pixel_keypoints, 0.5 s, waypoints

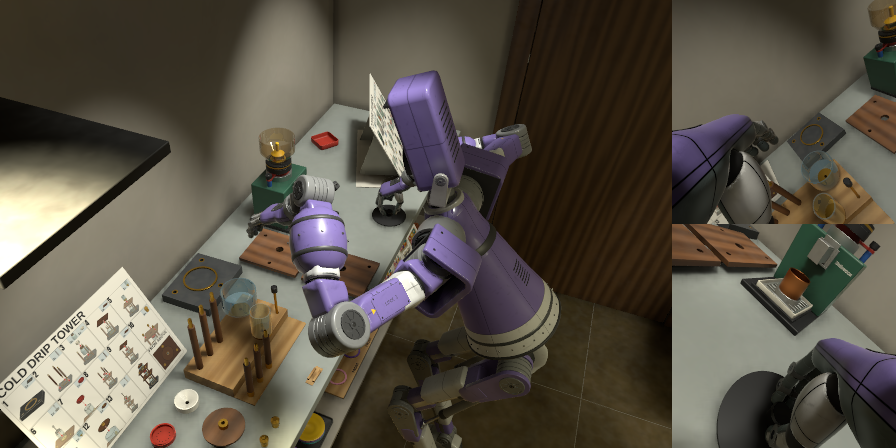R 186 -46 2081, -1 77 64, -99 -10 11, 20, tips 15 27 124, 24 62 126, 6 61 126, -10 41 66. L -128 41 1411, -1 77 64, 85 34 -41, 96, tips 15 24 116, 21 -118 117, 4 -119 118, -12 -119 114. Base. Camera 1313, 1 -77 -64

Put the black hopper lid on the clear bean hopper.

R554438500555480500549478500t501516496i498491497m500494497r500500495 Lt500500500i500500500m500500500r500500500 B500500500
